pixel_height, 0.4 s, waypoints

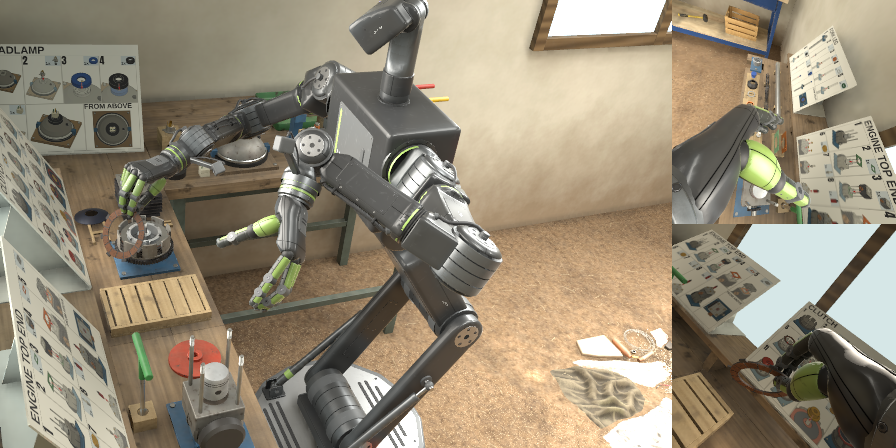R -309 983 1379, -38 78 -50, -47 -62 -62, 0, tips 15 41 124, 24 54 126, 7 55 125, -10 43 56, -22 42 51. L -44 756 934, -74 61 -29, -55 -29 78, 96, tips 15 12 123, 21 -106 124, 4 -106 125, -13 -107 122, -28 -104 102. Base. Camera 1186, 8 57 82, 99 -14 0

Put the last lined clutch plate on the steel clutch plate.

R144205167455494532500t502515494i498492497m499494497r500499500l501499500 L240270430500500500500 B500500500
